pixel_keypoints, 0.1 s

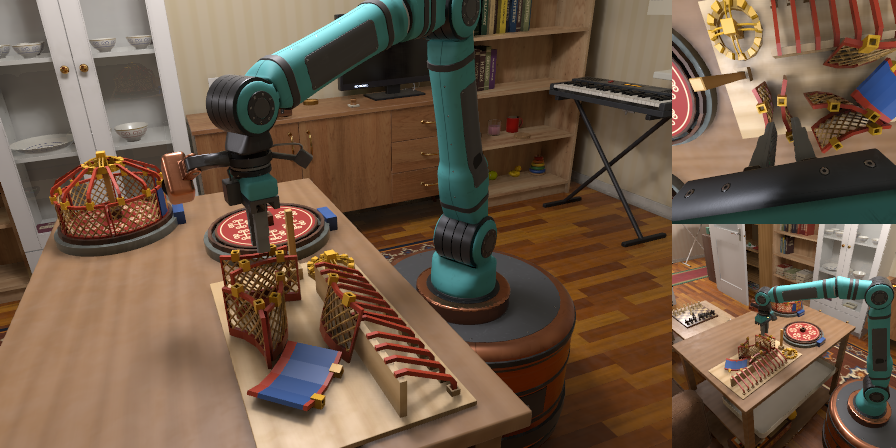R -125 29 837, 5 91 41, 44 34 -83, 21. Base. Camera 489, -6 -91 -40

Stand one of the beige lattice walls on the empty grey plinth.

R415434507421530506429544507 B500500500
